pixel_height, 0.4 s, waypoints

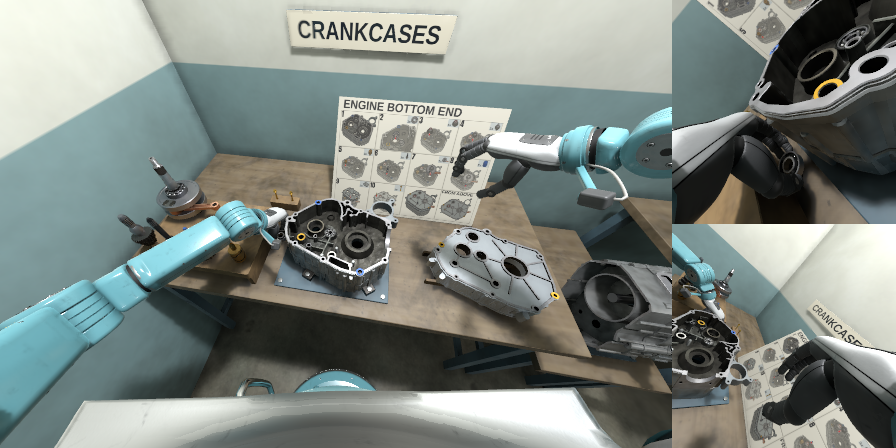R 268 300 339, -19 96 22, -62 -29 73, 46, tips 15 16 124, 21 77 125, 4 77 125. L -172 574 401, -3 100 3, -32 2 -95, 33, tips 15 -22 125, 24 -69 125, 6 -71 126. Base. Camera 603, 0 79 61, 100 0 0

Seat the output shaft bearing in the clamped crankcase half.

R470180303500500500501t500500500i500500500m500500500 L276220099500500500485t501492498i500504499m500505499 B500500500
